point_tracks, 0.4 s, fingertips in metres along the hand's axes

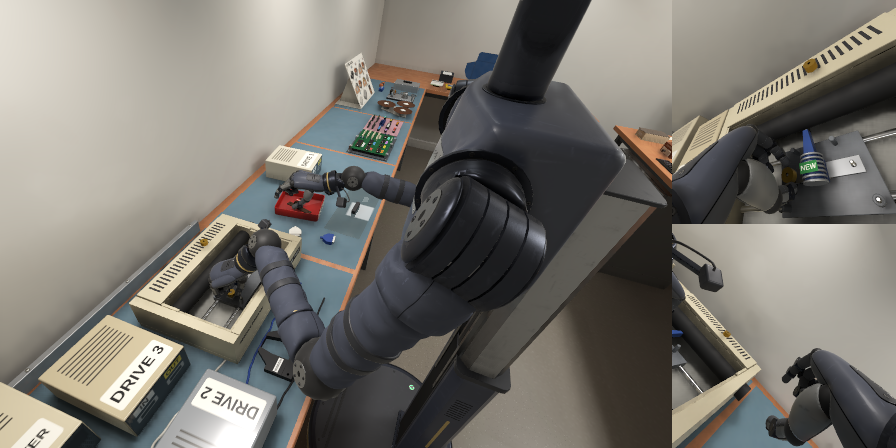R -154 -72 985, -64 52 57, -77 -48 -43, 32, tips 15 14 124, 15 79 125, 6 43 74, -10 41 66, -21 39 59. L -284 179 848, -10 77 64, 100 7 7, 12, tips 13 -27 124, 18 -64 125, 7 -44 69, -10 -41 63, -22 -41 56. Base. Camera 764, 10 -77 -63
0: (308.4, 176.6, 0.917)
1: (292.5, 203.9, 0.996)
2: (278.7, 195.5, 0.974)
3 thumb: (0.015, 0.014, 0.124)
4 index: (0.015, 0.079, 0.125)
5 middle: (0.006, 0.043, 0.074)
6 ring: (-0.010, 0.041, 0.066)
7 little: (-0.021, 0.039, 0.059)
10: (223.5, 258.7, 0.772)
11: (235.2, 290.0, 0.849)
12: (223.1, 289.3, 0.847)
13 thumb: (0.013, -0.027, 0.124)
14 index: (0.018, -0.064, 0.125)
15 middle: (0.007, -0.044, 0.069)
16 ring: (-0.010, -0.041, 0.063)
17 little: (-0.022, -0.041, 0.056)
base: (0.000, 0.000, 0.000)

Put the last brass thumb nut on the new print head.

0: (308.4, 176.6, 0.917)
1: (292.5, 204.0, 0.996)
2: (278.6, 195.5, 0.974)
3 thumb: (0.015, 0.015, 0.124)
6 ring: (-0.010, 0.040, 0.066)
10: (223.5, 258.5, 0.773)
11: (233.0, 289.8, 0.850)
12: (225.4, 289.3, 0.848)
13 thumb: (0.014, -0.046, 0.120)
14 index: (0.019, -0.044, 0.120)
17 little: (-0.021, -0.041, 0.056)
